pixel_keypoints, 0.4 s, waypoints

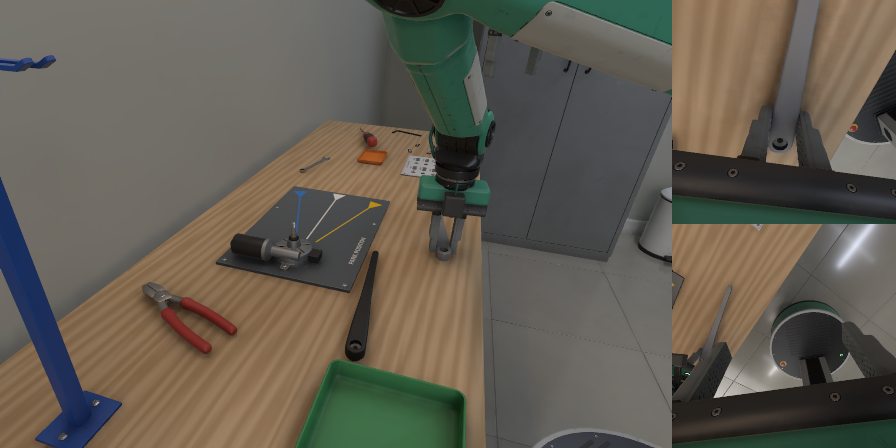R 355 -313 821, -3 88 48, 88 -20 43, 110. L 192 37 727, -3 88 48, 98 11 -14, 24. Camera 386, 3 -88 -48

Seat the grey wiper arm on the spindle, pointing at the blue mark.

R688168500650270500695267500 L612404472607502477596501472
